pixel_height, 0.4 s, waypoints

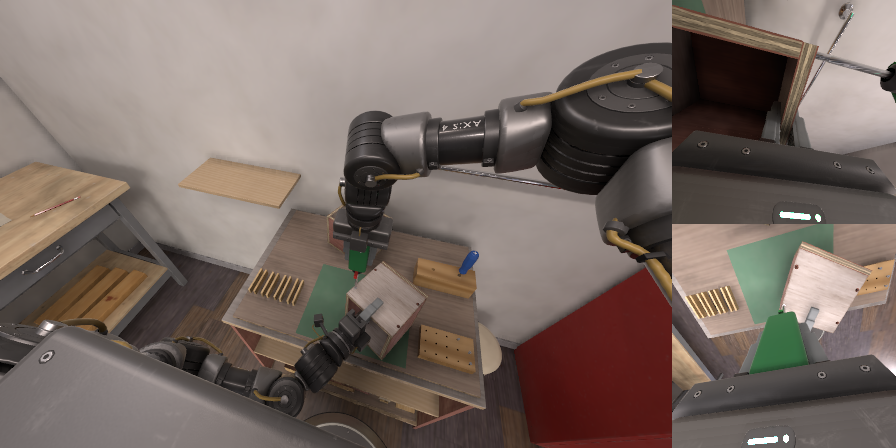R 53 460 335, 0 100 1, 96 0 -28, 42. L 108 610 289, 73 0 69, 0 -100 0, 11. Base. Camera 805, 0 72 69, 100 0 0

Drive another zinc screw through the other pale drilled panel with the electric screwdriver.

R370252368500502500490 L376305193501500500489 B500500500
